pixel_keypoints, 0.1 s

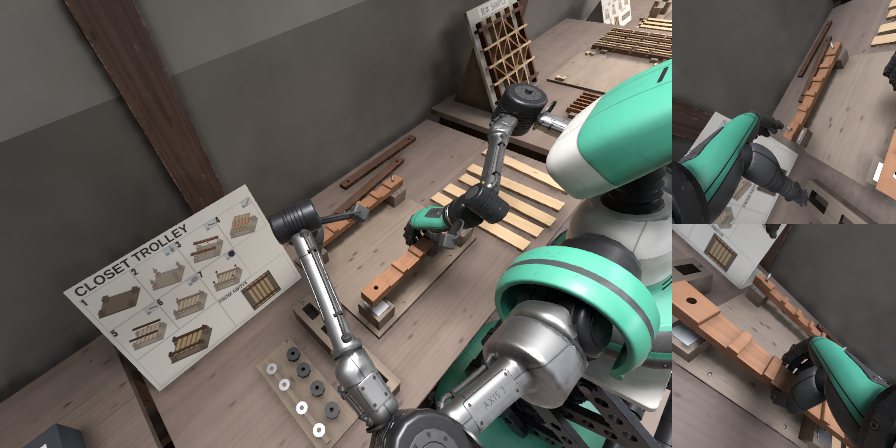R 209 57 783, 10 67 73, -75 -43 50, 31, tips 15 23 124, 21 69 125, 4 68 125, -12 67 122, -27 66 110. L -44 51 696, 9 68 73, 15 71 -68, 96, tips 15 12 123, 21 -106 124, 4 -106 125, -13 -107 122, -28 -104 102. Base. Camera 758, -10 -67 -73

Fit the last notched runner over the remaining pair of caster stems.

R589482500590539505578528496t501523494i500487497m500493498r500497500l500500500 L470475500
